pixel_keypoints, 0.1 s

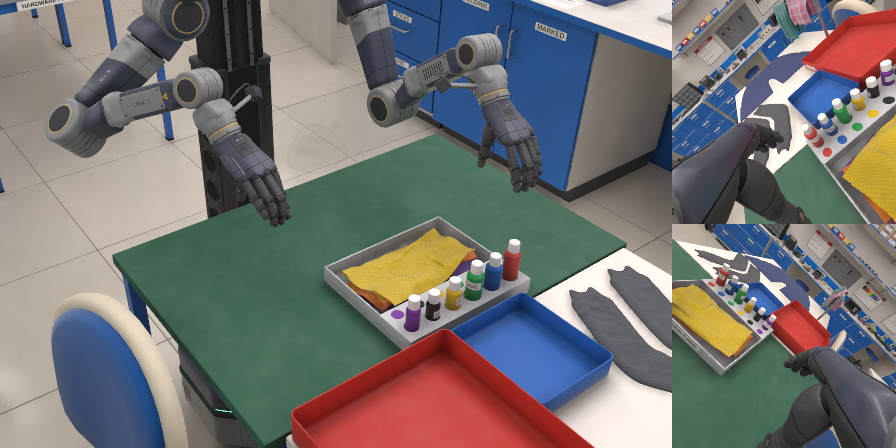R -133 -34 1386, 7 86 51, 73 30 -61, 96, tips 15 -12 123, 21 104 125, 4 106 125, -13 107 121, -28 105 102. L 317 -97 1477, 2 86 51, -47 -44 76, 96, tips 15 12 123, 22 -105 124, 4 -106 126, -13 -106 122, -28 -104 102. Base. Camera 958, 0 -82 -57

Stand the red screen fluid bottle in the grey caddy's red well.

R416375505404452505446479505t500500500i500502500m500500500r500500500l500500500 L660323518637392517672426518t500500501i500500501m500500500r500500500l500500500 B500500500
